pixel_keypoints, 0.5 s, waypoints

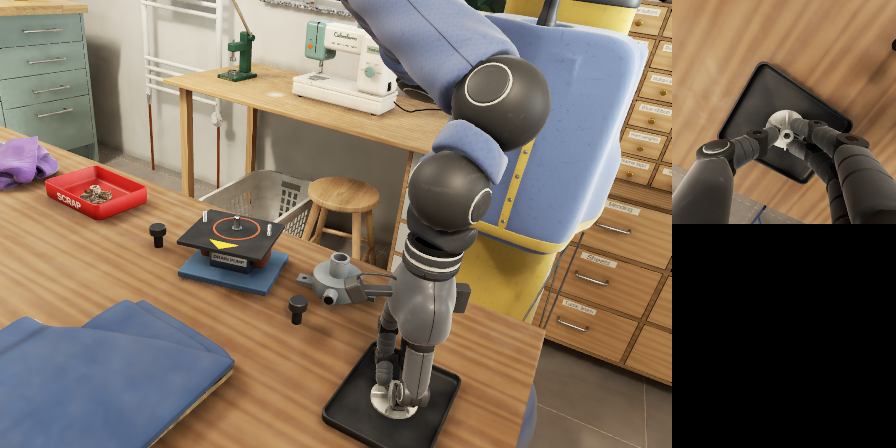R 76 194 620, -12 86 50, -2 -51 86, 12, tips 0 -18 176, 15 17 178, -15 17 178. Camera 1285, 11 -88 -46

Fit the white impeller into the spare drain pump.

R581622500562746509561727492t500510496i500493497m500492497
